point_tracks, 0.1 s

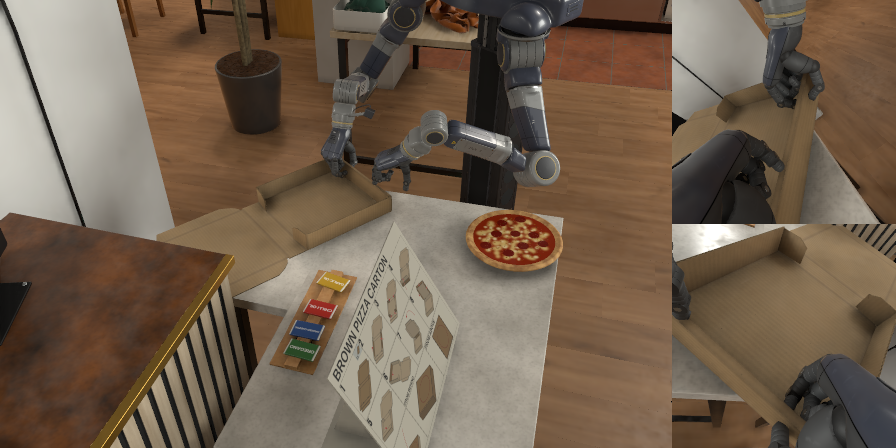R 34 -147 1968, 33 73 59, -66 63 -41, 3, tips 19 34 107, 19 56 107, 6 48 66, -10 43 56, -22 42 51. L 147 -111 1833, 3 76 65, 93 21 -29, 49, tips 15 -3 125, 15 -89 126, 6 -44 74, -10 -40 66, -21 -39 60. Base. Camera 1121, -5 -78 -62
0: (333.0, 139.4, 1.897)
1: (349.3, 170.2, 1.973)
2: (344.2, 175.0, 1.963)
3: (0.019, 0.034, 0.107)
4: (0.019, 0.056, 0.107)
5: (0.006, 0.048, 0.066)
6: (-0.010, 0.043, 0.056)
7: (-0.022, 0.042, 0.051)
10: (390.0, 145.4, 1.755)
11: (401.2, 184.7, 1.823)
12: (377.0, 179.9, 1.843)
13: (0.015, -0.003, 0.125)
14: (0.015, -0.089, 0.126)
15: (0.006, -0.044, 0.074)
16: (-0.010, -0.040, 0.066)
17: (-0.021, -0.039, 0.060)
base: (0.000, 0.000, 0.000)

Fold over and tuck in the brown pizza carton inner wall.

0: (332.5, 139.8, 1.896)
1: (349.6, 170.0, 1.972)
2: (343.9, 175.3, 1.962)
3: (0.019, 0.031, 0.107)
4: (0.018, 0.059, 0.107)
5: (0.006, 0.047, 0.066)
6: (-0.010, 0.043, 0.057)
7: (-0.021, 0.041, 0.052)
10: (388.0, 149.3, 1.764)
11: (401.8, 188.1, 1.829)
12: (377.0, 184.2, 1.852)
13: (0.015, -0.002, 0.124)
14: (0.015, -0.094, 0.126)
15: (0.006, -0.044, 0.075)
17: (-0.022, -0.039, 0.059)
